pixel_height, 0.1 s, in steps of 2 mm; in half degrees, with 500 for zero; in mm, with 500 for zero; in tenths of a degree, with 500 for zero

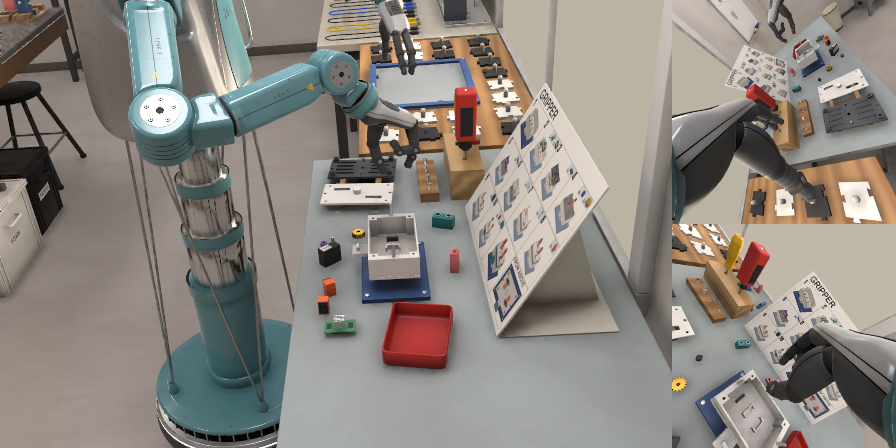R 54 600 1207, 0 100 0, 96 0 29, 19, tips 15 23 124, 16 70 125, 6 44 74. L 88 581 1693, 0 100 0, -35 0 94, 96, tips 15 12 123, 21 -106 124, 4 -106 125. Base. Camera 1599, -4 51 86, 100 9 0

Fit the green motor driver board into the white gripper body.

R395163499500500500500t500500500i500500500m500500500 L395061509 B507504433
